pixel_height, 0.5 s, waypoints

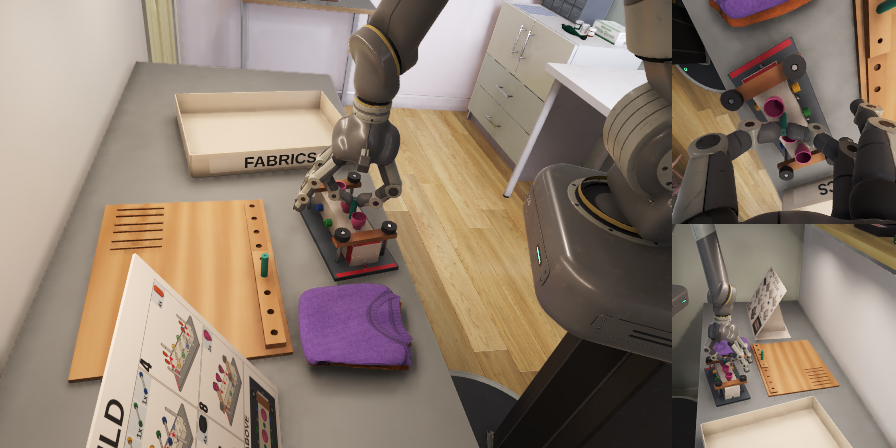R 100 492 679, 1 100 0, -99 1 15, 5, tips 0 -16 157, 30 95 176, 0 12 160, -30 95 177. Camera 588, 9 62 78, 99 -14 0

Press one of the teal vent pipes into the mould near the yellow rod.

R352204090500500500507t500495500i500500500m500504500r500500500
